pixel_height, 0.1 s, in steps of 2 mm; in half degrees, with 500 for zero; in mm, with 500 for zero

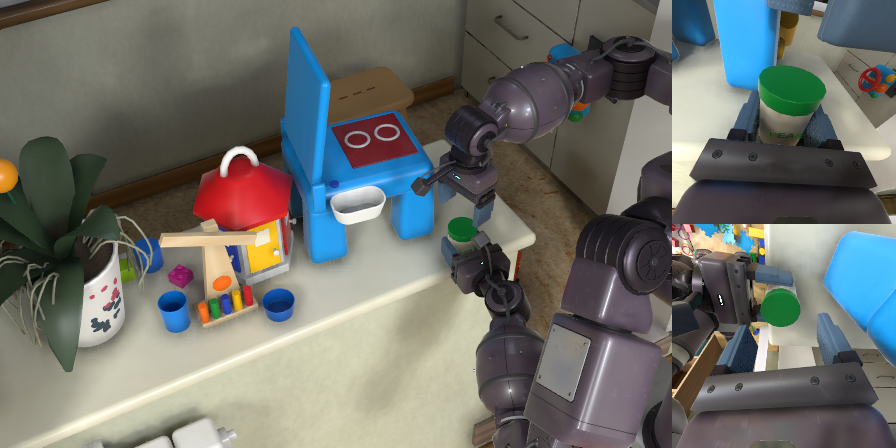R 193 1066 1127, 0 100 0, -65 0 76, 75. L 191 1159 1122, -38 3 93, 93 1 38, 51. Camera 2064, -3 70 71, 100 4 0

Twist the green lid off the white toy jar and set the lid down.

R463211492500500500497 L460242453500500500490
